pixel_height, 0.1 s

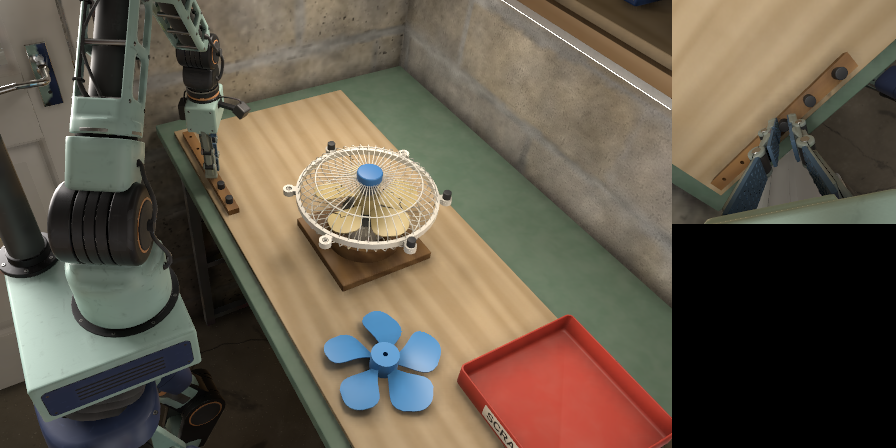R -228 864 1041, 0 100 0, -3 0 -100, 14. Base. Camera 913, 4 70 71, 100 -5 0

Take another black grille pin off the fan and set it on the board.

R211165048500500500515 B500500500
